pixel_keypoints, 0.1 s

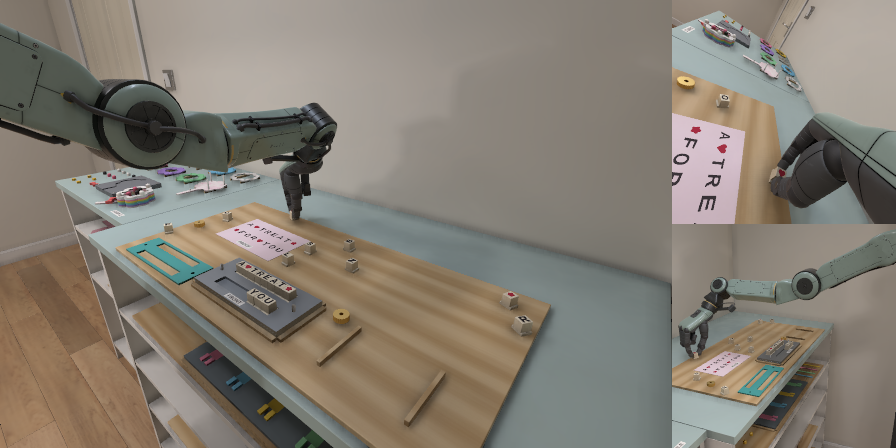R -106 -36 892, -1 89 45, -35 -42 84, 3, tips 19 40 149, 21 72 151, 8 52 86, -13 48 77. Base. Camera 1220, -1 -92 -40

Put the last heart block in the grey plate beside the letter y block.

R455397486457468490455465483t500504499i501496499m500500498r500500499 B500500500
